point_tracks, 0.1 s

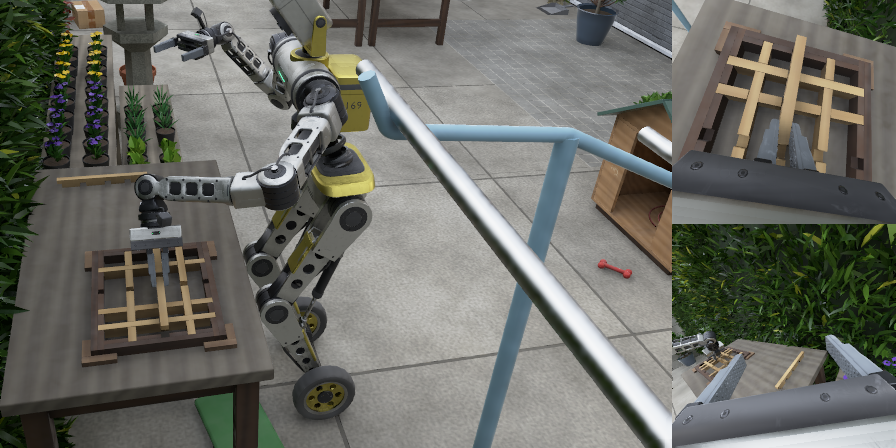R -482 -502 2098, -60 45 -66, -80 -33 51, 110. L -391 129 1592, 9 100 -3, -96 8 -26, 15. Base. Camera 1047, 8 -84 -54
0: (200.3, 40.2, 2.177)
1: (185.7, 56.5, 2.066)
2: (155.6, 47.2, 2.131)
10: (154.4, 227.1, 1.595)
11: (151.0, 281.6, 1.587)
12: (167.1, 280.0, 1.596)
base: (0.000, 0.000, 0.000)

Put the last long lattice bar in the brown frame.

0: (200.3, 40.2, 2.177)
1: (185.8, 56.5, 2.066)
2: (155.6, 47.2, 2.131)
10: (154.5, 227.9, 1.597)
11: (154.4, 282.0, 1.591)
12: (163.7, 281.1, 1.596)
